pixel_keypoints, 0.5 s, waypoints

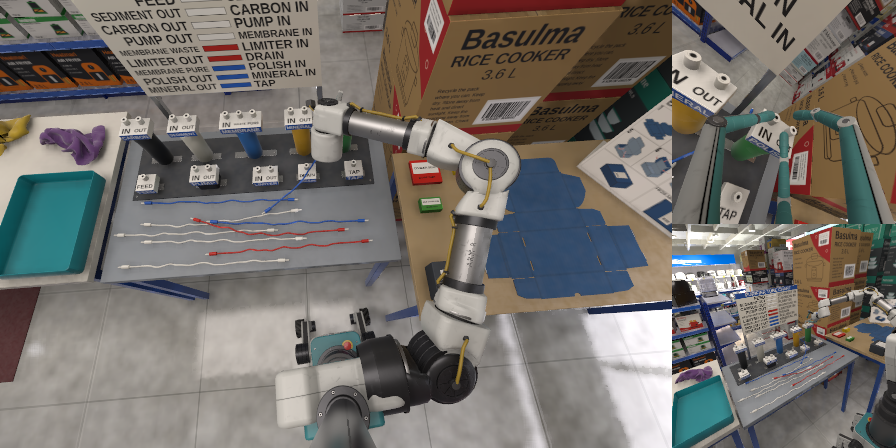R 3 -385 911, 9 -65 76, 96 -14 -23, 32, tips 0 -23 200, 20 11 200, -19 11 199. Base. Camera 1737, 0 -36 -93

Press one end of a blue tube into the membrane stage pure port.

R482395391480386422494389432t500500499i500500499m500500500
